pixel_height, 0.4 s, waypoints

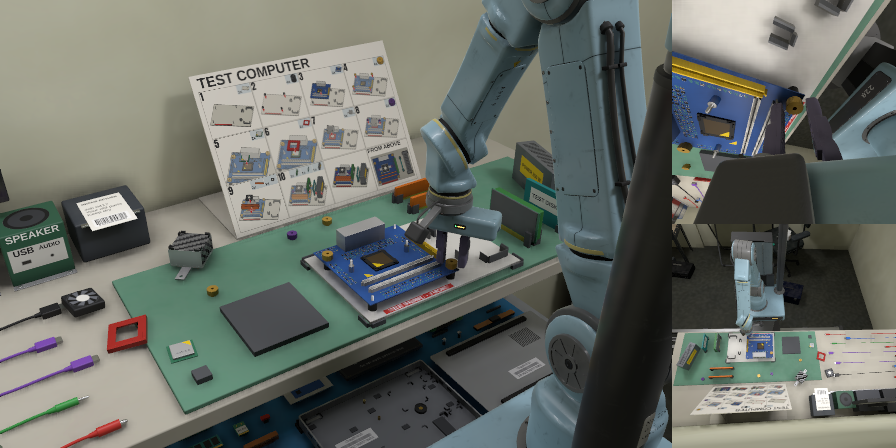R 160 570 877, 0 100 0, 90 0 -43, 22. Base. Camera 625, -1 50 86, 100 2 0

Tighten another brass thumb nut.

R445258055501398500500
